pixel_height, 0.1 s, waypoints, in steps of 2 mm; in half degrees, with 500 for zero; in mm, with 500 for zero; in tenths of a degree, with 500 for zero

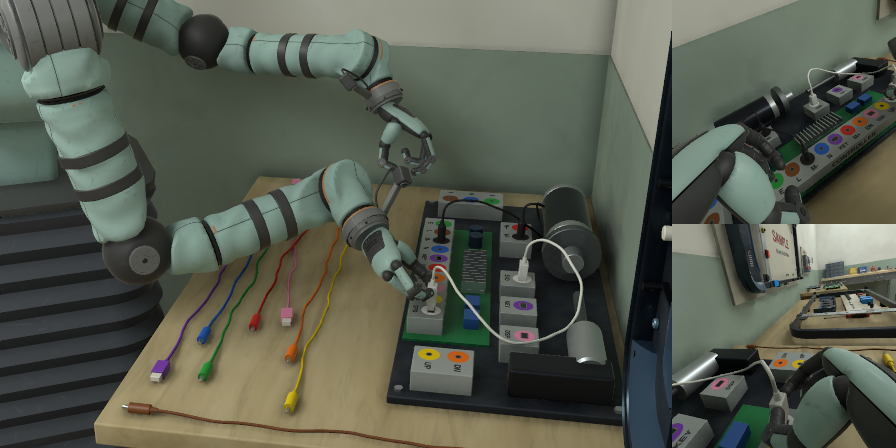R 133 578 1097, 78 59 -20, -22 -3 -97, 6, tips 14 25 91, 15 50 92, 6 38 52. L 109 519 1379, -15 91 -40, -96 -5 27, 11, tips 14 -22 91, 14 -56 92, 6 -36 62. Base. Camera 1484, 0 40 92, 100 -1 0

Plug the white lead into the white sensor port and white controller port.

R433296451500500500494t501508496i502492496m500500500 L402174482499499501501t500501500i500499500m500500500 B500500500
